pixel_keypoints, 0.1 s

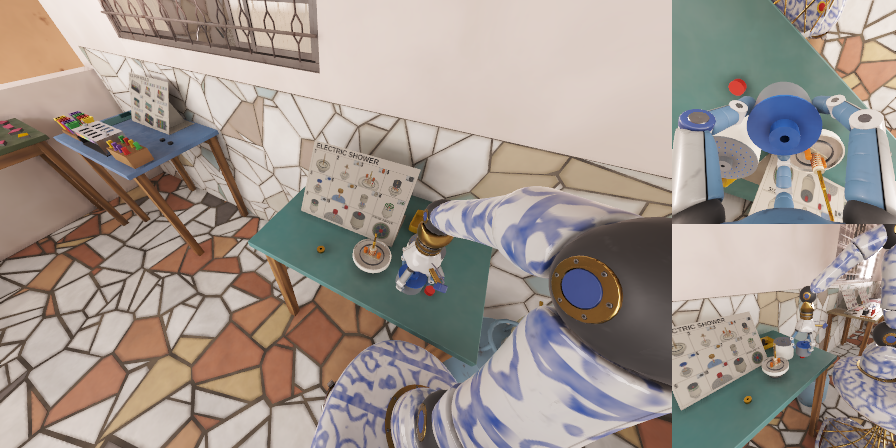R 218 153 645, 0 66 75, -94 -25 22, 71, tips 0 -44 146, 38 22 146, -38 22 146. Base. Camera 1528, 0 -66 -75

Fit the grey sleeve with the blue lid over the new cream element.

R585517458586563466559552459t500515496i480489494m520489494 B500500500
